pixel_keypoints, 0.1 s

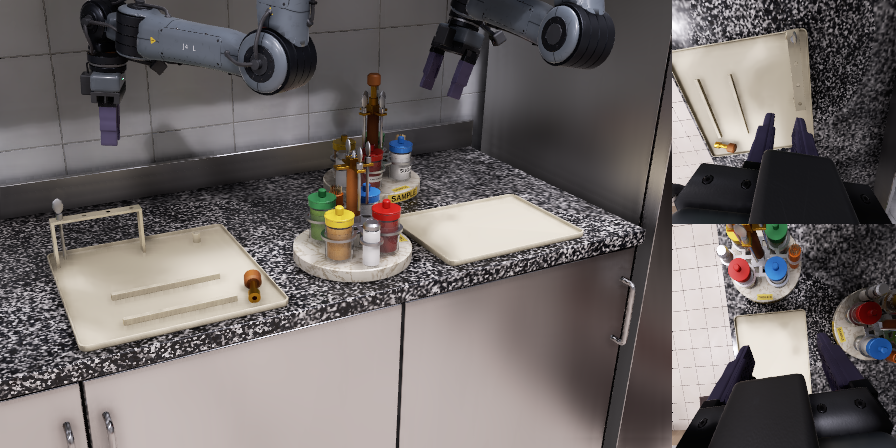R 212 -276 1599, -32 93 19, -51 -34 78, 80. L -412 -161 1443, -8 92 39, -12 -40 91, 24. Base. Camera 1522, 1 -92 -39

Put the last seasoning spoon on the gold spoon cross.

R624210500 L238278498244369497244380498
